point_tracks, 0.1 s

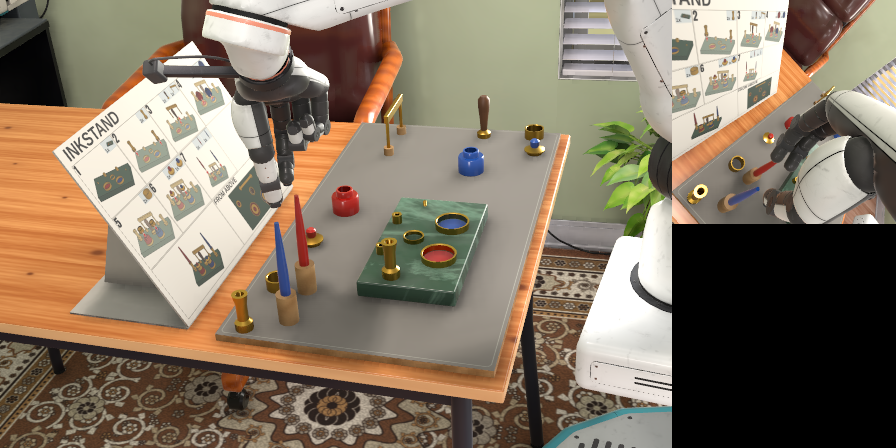R -78 -54 1215, 10 86 50, 3 -50 87, 33, tips 21 39 176, 34 94 178, 9 94 177, -14 57 93, -30 55 84. Camera 1513, -8 -86 -50
0: (259.9, 92.3, 1.156)
1: (271.8, 190.3, 1.192)
2: (275.2, 170.8, 1.238)
3: (0.021, 0.039, 0.176)
4: (0.034, 0.094, 0.178)
5: (0.009, 0.094, 0.177)
6: (-0.014, 0.057, 0.093)
7: (-0.030, 0.055, 0.084)

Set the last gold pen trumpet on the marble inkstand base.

0: (236.9, 107.4, 1.156)
1: (254.0, 204.4, 1.193)
2: (245.1, 186.1, 1.238)
5: (0.009, 0.094, 0.178)
